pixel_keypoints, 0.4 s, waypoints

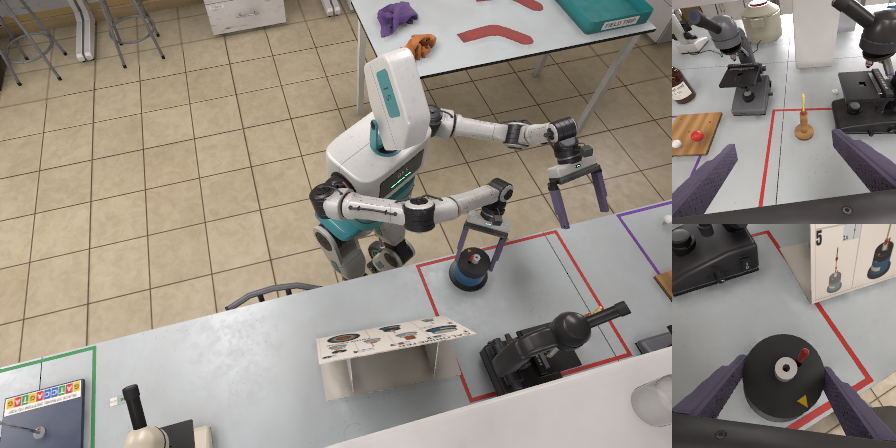R 453 124 1504, -16 88 45, -94 -28 20, 99. L 718 -23 1326, 33 93 15, -92 35 -19, 128. Base. Camera 1449, -3 -53 -85

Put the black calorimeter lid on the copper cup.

R648508501657565500614546503 L735428500 B500500500
